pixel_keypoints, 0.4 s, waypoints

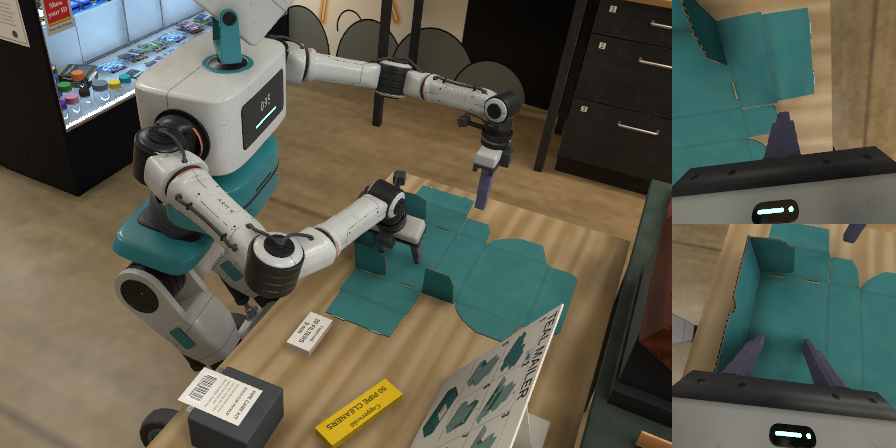R 146 62 1466, 21 43 88, 89 30 -35, 72. L 353 -51 1585, -5 80 60, 47 -51 72, 0. Base. Camera 939, 4 -80 -60

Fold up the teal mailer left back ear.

R557513505543535505583556503 L652420509645477510642486507 B500500500
